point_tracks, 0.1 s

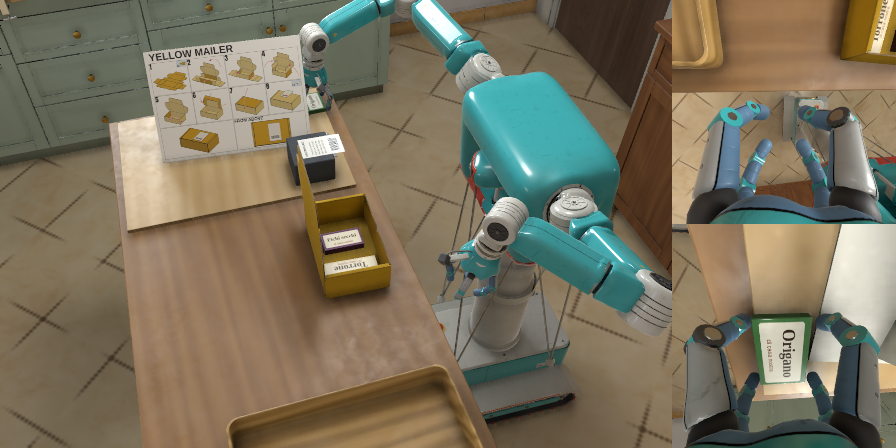R -69 -371 2120, -4 69 72, -87 -38 32, 89, tips 0 -52 123, 52 0 123, 0 50 123, -52 0 123. L 266 124 1455, -21 61 76, -86 -49 15, 46, tips 0 29 123, 30 0 123, 0 -30 123, -29 0 123. Base. Camera 1329, -2 -68 -73
0: (312.7, 66.3, 2.033)
1: (327.6, 106.1, 2.103)
2: (296.7, 94.4, 2.137)
3: (0.000, -0.052, 0.123)
4: (0.052, 0.000, 0.123)
5: (0.000, 0.050, 0.123)
6: (-0.052, 0.000, 0.123)
10: (485.3, 249.4, 1.363)
11: (449.4, 275.0, 1.460)
12: (477.4, 290.9, 1.450)
13: (0.000, 0.029, 0.123)
14: (0.030, 0.000, 0.123)
15: (0.000, -0.030, 0.123)
16: (-0.029, 0.000, 0.123)
base: (0.000, 0.000, 0.000)

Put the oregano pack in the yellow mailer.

0: (312.7, 66.3, 2.034)
1: (326.5, 105.7, 2.104)
2: (297.7, 94.8, 2.136)
3: (0.000, -0.050, 0.123)
4: (0.048, 0.000, 0.123)
5: (0.000, 0.045, 0.123)
6: (-0.048, 0.000, 0.123)
16: (-0.030, 0.000, 0.123)
